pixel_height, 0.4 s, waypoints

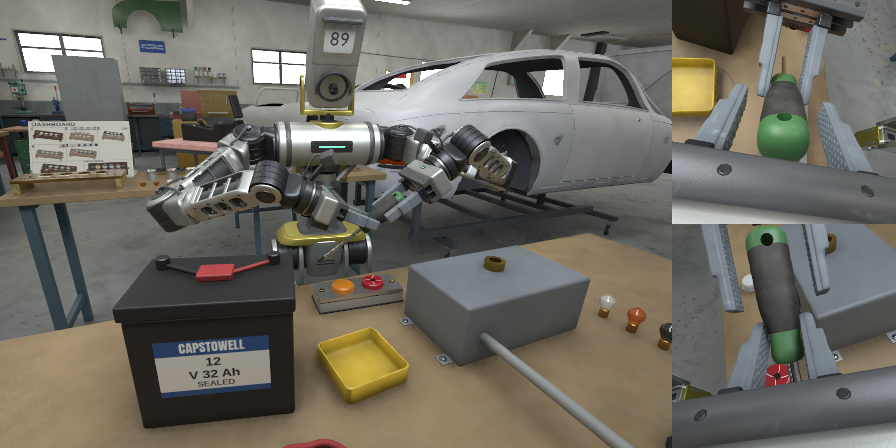R 71 225 648, 89 40 21, 23 0 -97, 28. L 101 203 656, -78 60 -18, -23 0 97, 62. Base. Camera 426, 1 34 94, 100 -2 0

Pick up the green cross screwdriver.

R368220201500500500472 L384209222500500500460 B500500500
